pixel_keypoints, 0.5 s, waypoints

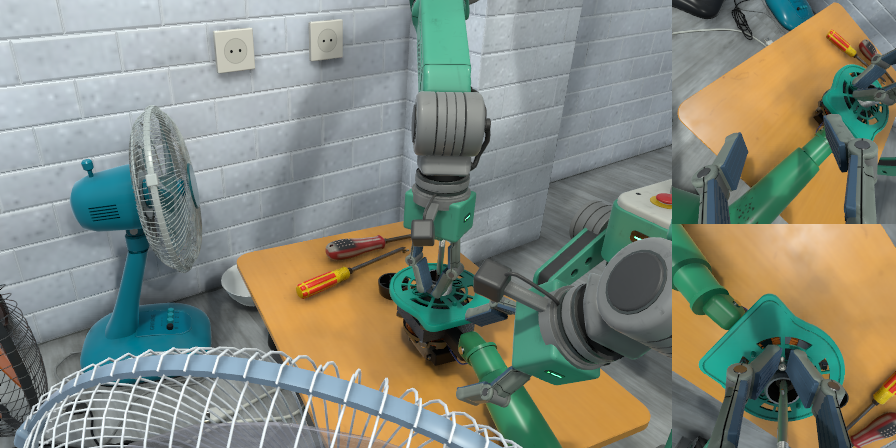R 126 80 744, 0 89 45, -82 -26 51, 8. L 142 133 579, -44 36 82, 22 -85 49, 70. Base. Camera 788, 0 -89 -46

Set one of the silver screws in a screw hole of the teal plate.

R592463511590591511580580511 L727656500641632500633757500 B500500500
